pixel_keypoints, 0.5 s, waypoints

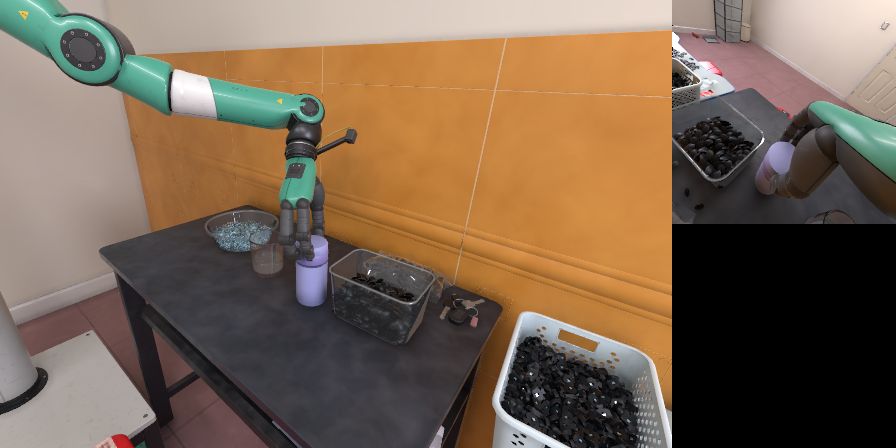R -49 38 646, 15 92 35, -30 38 -87, 56, tips 22 18 153, 31 94 154, 5 94 154. Camera 428, 3 -92 -40

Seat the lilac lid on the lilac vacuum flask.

R462445504478522493466542515t502532493i498479495m500489498
